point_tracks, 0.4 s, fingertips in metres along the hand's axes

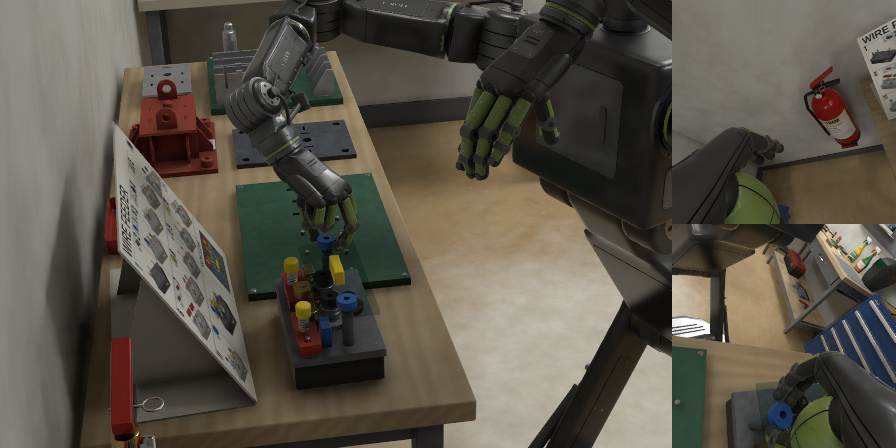R -14 18 1601, 3 89 45, 88 19 -43, 27, tips 15 26 124, 24 68 125, 6 69 125, -10 43 56, -22 42 51. L 188 -82 1167, 4 88 47, 85 -28 45, 96, tips 15 12 123, 21 -106 124, 4 -106 125, -13 -107 122, -28 -104 102. Base. Camera 1766, -4 -88 -47
0: (323.3, 161.0, 1.547)
1: (312.1, 232.0, 1.611)
2: (339.9, 238.4, 1.591)
3 thumb: (0.015, 0.026, 0.124)
4 index: (0.024, 0.068, 0.125)
5 middle: (0.006, 0.069, 0.125)
6 ring: (-0.010, 0.043, 0.056)
7 little: (-0.022, 0.042, 0.051)
10: (512.9, 40.6, 1.110)
11: (549.5, 133.9, 1.193)
12: (466.4, 160.8, 1.141)
13 thumb: (0.015, 0.012, 0.123)
14 index: (0.021, -0.106, 0.124)
15 middle: (0.004, -0.106, 0.125)
16 ring: (-0.013, -0.107, 0.122)
17 little: (-0.028, -0.104, 0.102)
base: (0.000, 0.000, 0.000)

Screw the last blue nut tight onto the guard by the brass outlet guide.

0: (321.3, 161.6, 1.546)
1: (309.7, 239.6, 1.591)
2: (340.1, 232.2, 1.608)
3 thumb: (0.015, 0.025, 0.124)
4 index: (0.024, 0.069, 0.125)
6 ring: (-0.010, 0.041, 0.063)
7 little: (-0.022, 0.040, 0.057)
10: (513.2, 41.2, 1.110)
11: (549.8, 134.4, 1.193)
12: (466.6, 161.4, 1.141)
